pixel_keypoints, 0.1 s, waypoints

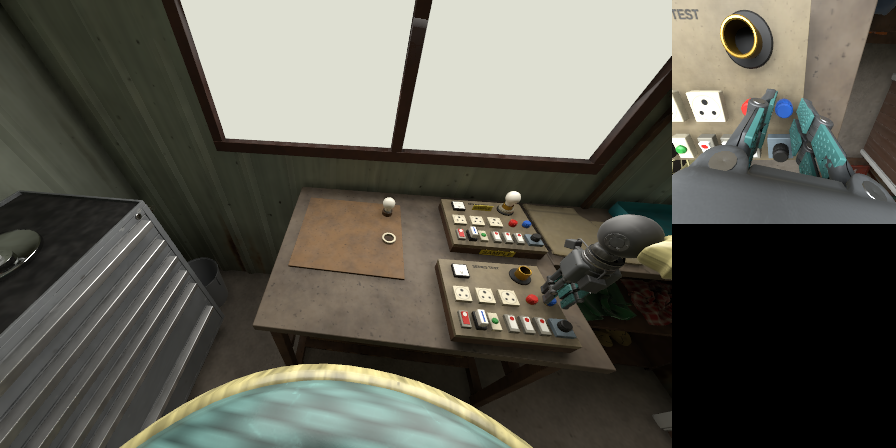R 585 188 661, 0 71 71, 93 27 -27, 29. Base. Camera 690, 0 -71 -71

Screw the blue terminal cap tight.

R750566500710604490727604512 B500500500
